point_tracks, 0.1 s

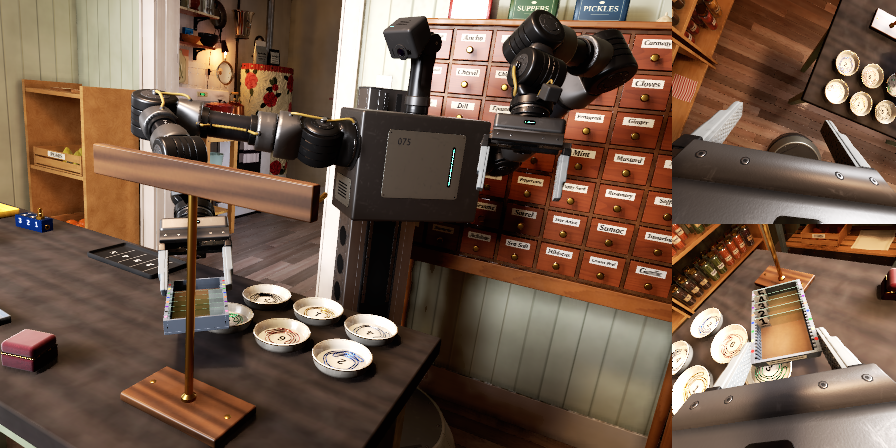R -221 96 764, 20 79 -58, -96 5 -26, 86. L 303 -60 800, -21 96 -16, -95 -16 28, 110. Camera 378, 10 -96 -25
0: (194.0, 223.5, 0.833)
1: (230.0, 280.4, 0.777)
2: (160.8, 285.9, 0.750)
10: (527.8, 119.9, 0.819)
11: (477.1, 181.5, 0.818)
12: (559.2, 192.5, 0.782)

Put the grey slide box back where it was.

0: (172.7, 219.3, 0.858)
1: (193.6, 276.4, 0.791)
2: (132.4, 277.0, 0.778)
10: (527.9, 119.9, 0.820)
11: (477.1, 181.4, 0.818)
12: (559.3, 192.5, 0.782)
